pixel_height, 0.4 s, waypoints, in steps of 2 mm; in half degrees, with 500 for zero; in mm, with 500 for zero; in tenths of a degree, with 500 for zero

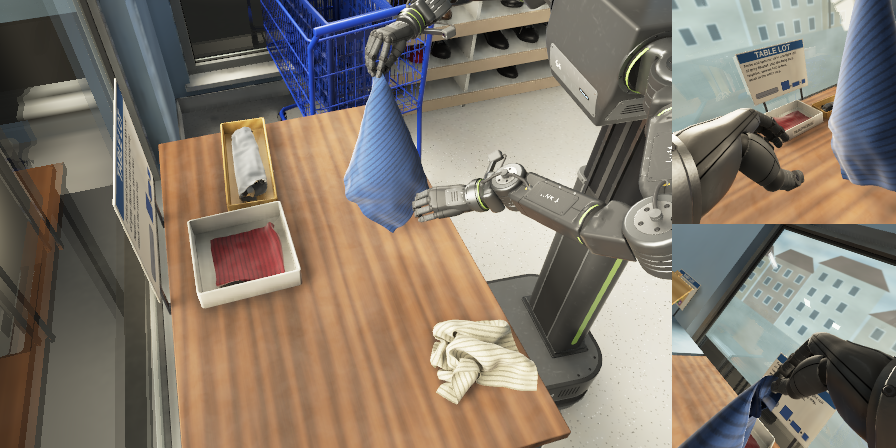R 70 641 1015, -40 77 -50, -59 -63 -51, 0, tips 12 30 106, 16 42 105, 2 40 106, -11 39 102, -23 40 91. L 176 841 821, -20 85 48, 98 17 11, 42, tips 13 -12 104, 18 -67 105, 3 -67 105, -11 -67 102, -24 -68 92. Base. Camera 1906, -2 74 68, 100 3 0

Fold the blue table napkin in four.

R380070634497465501500t504526489i500486494m502492495r500501500l500500500 L431203532500500500501t500500500i500500500r500500500l500500500 B500500500
